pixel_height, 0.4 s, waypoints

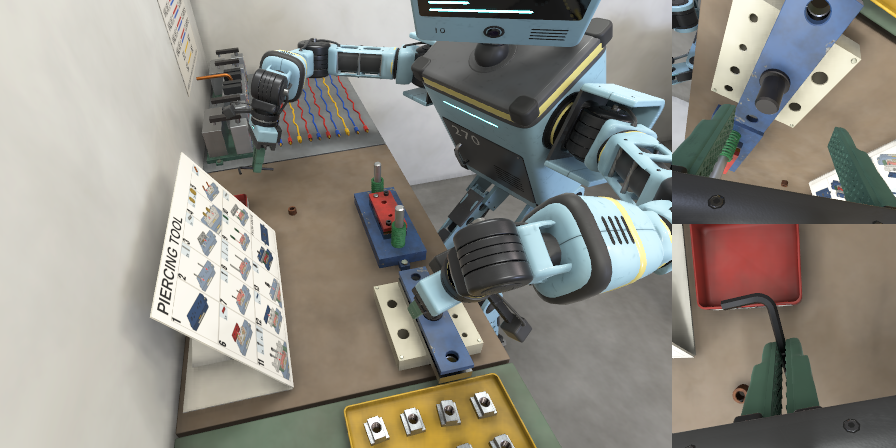R -246 565 885, -31 94 -15, -35 3 94, 6. L 126 519 398, -11 89 43, -90 9 -42, 77. Camera 681, -5 66 75, 100 7 0

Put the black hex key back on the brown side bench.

R230169076506543468494 L462356112508526513500
